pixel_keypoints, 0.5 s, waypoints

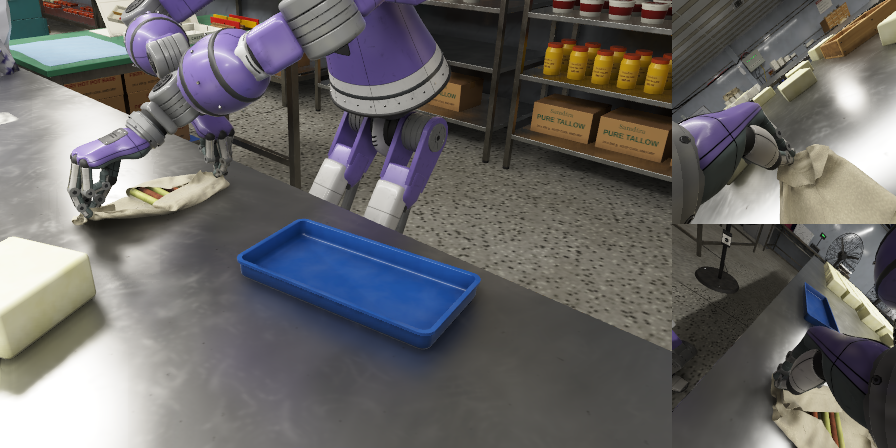R -216 -102 1144, 1 89 45, 69 32 -65, 0, tips 16 40 125, 23 48 125, 8 47 125, -10 43 55. L -392 -27 974, -27 93 25, 74 3 67, 0, tips 16 -40 125, 23 -45 124, 6 -50 127, -10 -43 56. Base. Camera 466, 0 -89 -46

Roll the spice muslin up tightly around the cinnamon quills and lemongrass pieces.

R377322500t502520492i498492497m498492496r500499500 L265365498258474498245473498t502478491i498506497m499512493r500500501 B500501500
